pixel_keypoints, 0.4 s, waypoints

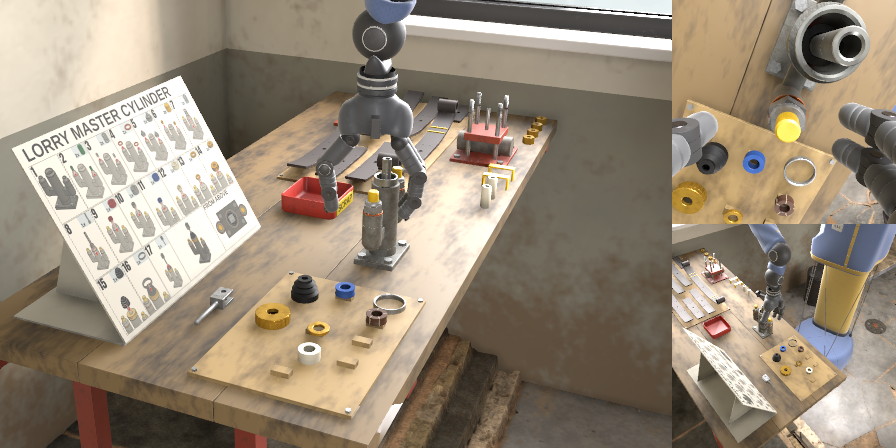R 56 -35 1309, -2 90 43, 100 4 -3, 92, tips 0 -63 176, 15 51 178, -15 51 178. Base. Camera 629, 2 -91 -41

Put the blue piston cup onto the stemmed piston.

R531389483503500478552497490t500516498i500480482m500483483 B500500500
